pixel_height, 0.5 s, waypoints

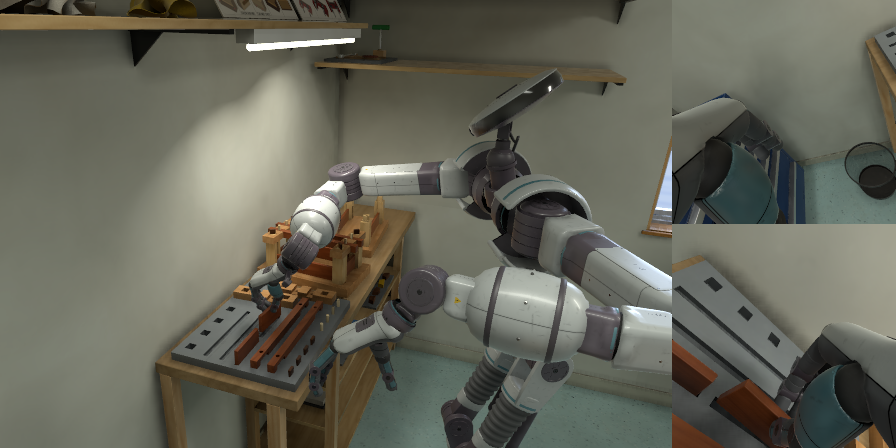R -188 822 1366, 7 98 20, -94 0 33, 6, tips 21 44 152, 29 70 154, 6 70 154. L 52 654 810, 0 100 0, 100 0 2, 119, tips 22 14 152, 30 -130 154, 6 -130 154. Base. Camera 920, 1 37 93, 100 -2 0

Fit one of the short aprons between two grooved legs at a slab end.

R289252220500458495494t503527489i500483492m501490495 L354382266 B500500500
